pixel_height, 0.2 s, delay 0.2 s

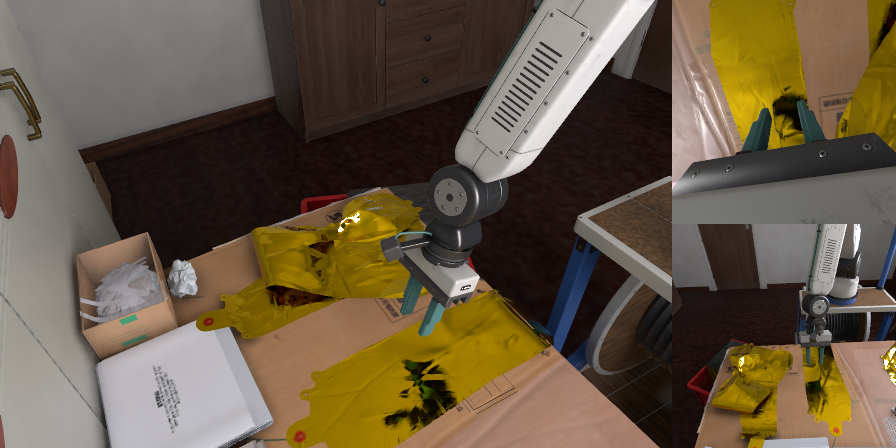R 84 607 474, -27 95 -15, -49 0 87, 37. Camera 688, -4 65 76, 100 7 0

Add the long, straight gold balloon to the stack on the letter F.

R421328065500500500500
